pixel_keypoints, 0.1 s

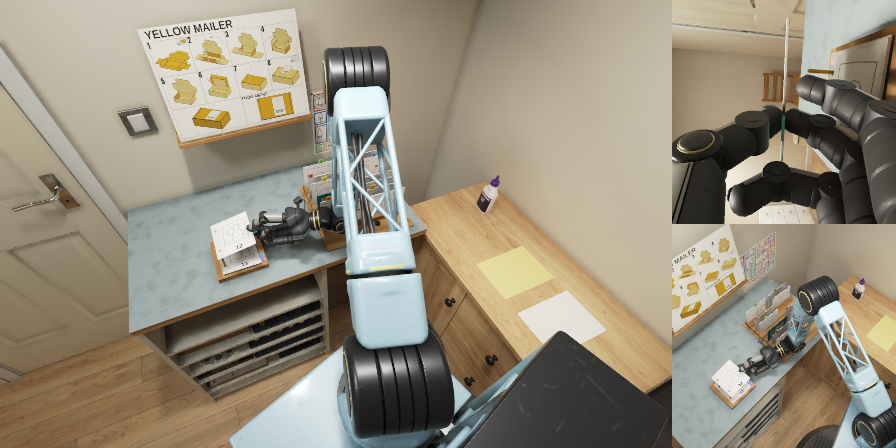R -250 18 1019, -99 14 7, 14 59 79, 0, tips 0 -12 175, 30 19 178, 0 8 175, -30 -25 119. Camera 906, 0 -65 -76

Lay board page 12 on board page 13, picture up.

R455506511418510509419516509t500512494i500500500m500483491r500500500
